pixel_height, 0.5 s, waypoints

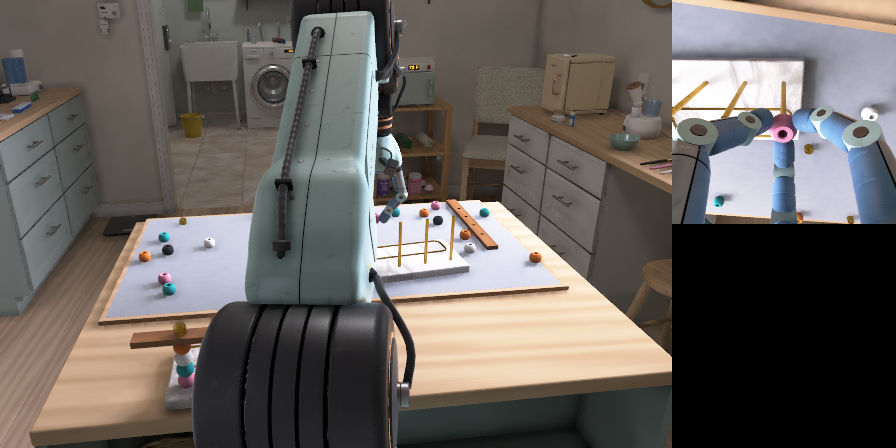R 62 381 964, 0 100 1, -96 0 27, 18, tips 0 -18 146, 14 8 147, -14 8 146. Base. Camera 516, 0 38 92, 100 1 0

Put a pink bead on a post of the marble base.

R372231102500500500485t500504498i494498498m507496496 B500500500
